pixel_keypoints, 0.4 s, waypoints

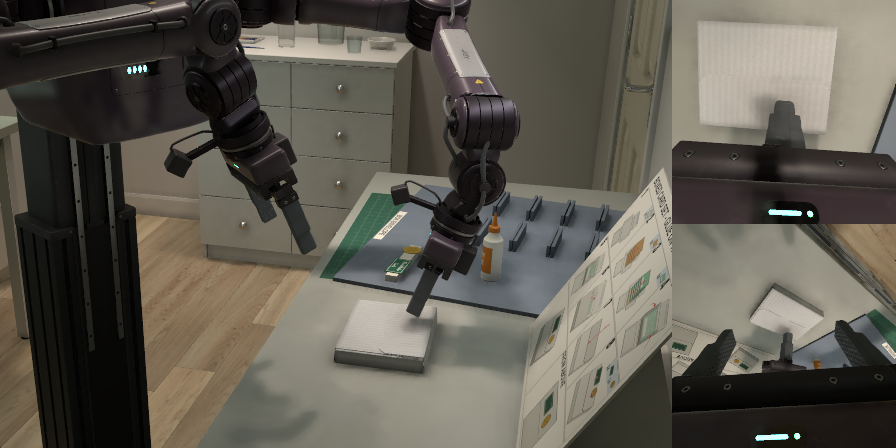R -64 3 1107, 33 80 50, -46 -32 83, 110. L 115 118 1251, -37 87 32, 23 -25 94, 0. Base. Camera 600, 2 -93 -36

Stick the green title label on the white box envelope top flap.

R413384500 L606490510581595516573604507 B500500500
